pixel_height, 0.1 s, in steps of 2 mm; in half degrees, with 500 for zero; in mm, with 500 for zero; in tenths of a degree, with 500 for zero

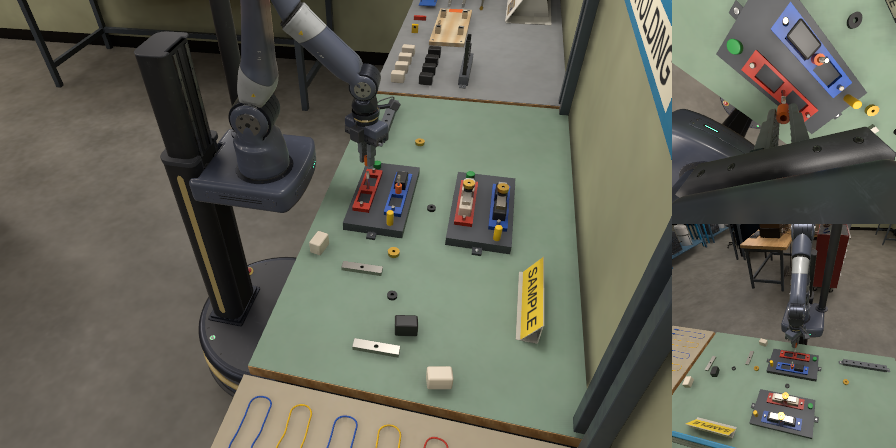R 34 837 1166, 1 100 0, 70 -1 -71, 17. Base. Camera 1816, -4 67 74, 100 6 0

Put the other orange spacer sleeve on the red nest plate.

R366159488500500500492 B500500500
